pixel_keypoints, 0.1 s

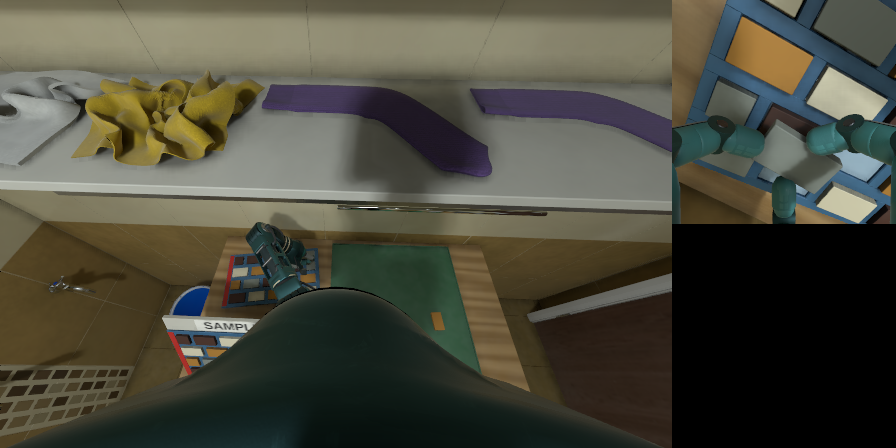R -151 156 866, 2 54 84, -100 6 -1, 36, tips 0 -24 136, 23 13 137, -25 14 136. Base. Head 0 57. Camera 861, 0 -54 -84

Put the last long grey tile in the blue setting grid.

R441540504453559505443561503t500504498i485496492m515496492 B500500500 E501500
